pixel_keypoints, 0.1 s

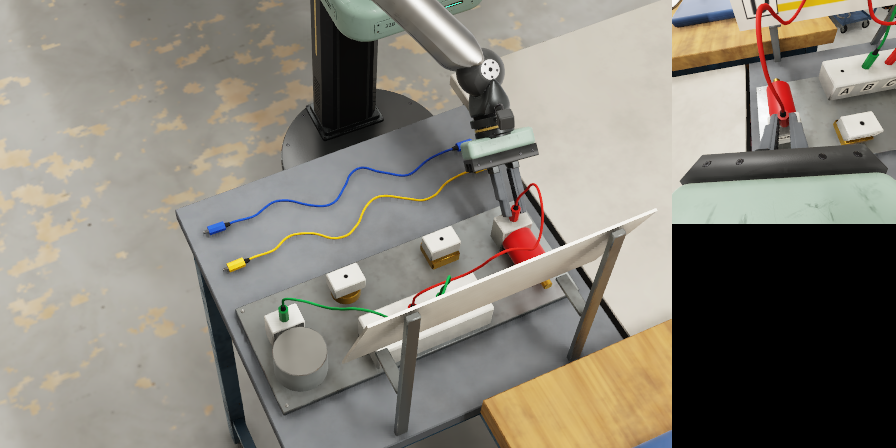R 285 -26 1803, 25 97 8, -95 26 -17, 14. Camera 1566, 0 -56 -83

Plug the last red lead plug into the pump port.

R656372504679477504668482505
